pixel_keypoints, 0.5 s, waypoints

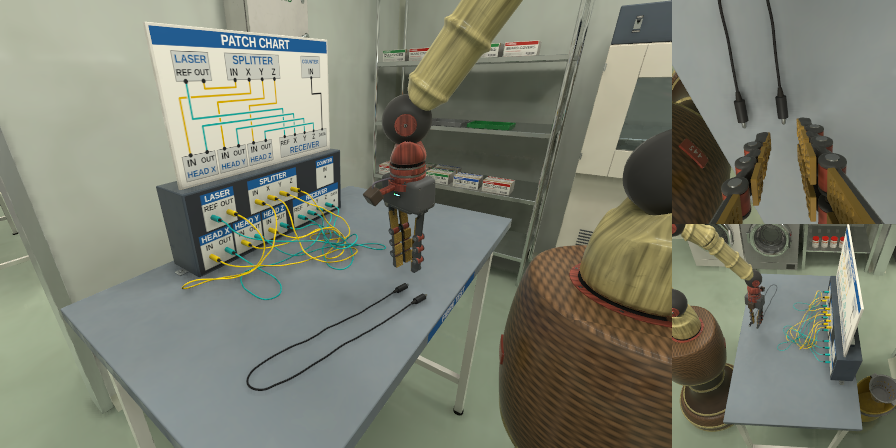R 149 71 693, 11 88 46, -56 -33 76, 25. Base. Camera 418, -2 -92 -40

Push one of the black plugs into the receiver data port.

R557513497568595501551582498 B500500500
